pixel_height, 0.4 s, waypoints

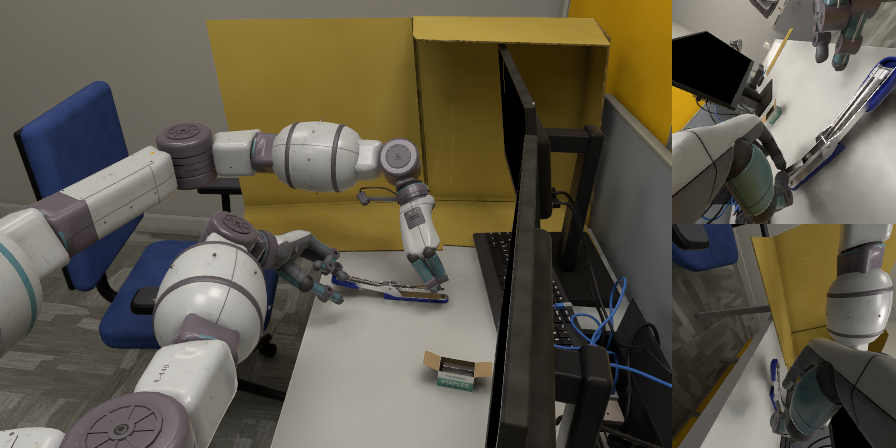R 5 606 928, 78 63 -5, 16 -12 98, 25, tips 21 27 153, 22 90 155, 9 54 93. L 202 636 970, 44 90 -8, 5 7 100, 0, tips 23 -45 134, 27 -69 135, 8 -54 85. Camera 671, 0 46 89, 100 -1 0

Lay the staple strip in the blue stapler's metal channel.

R336283065500500500501t500499500i500500500m500500500 L437287031501500508500t500498499i501502499m500500500
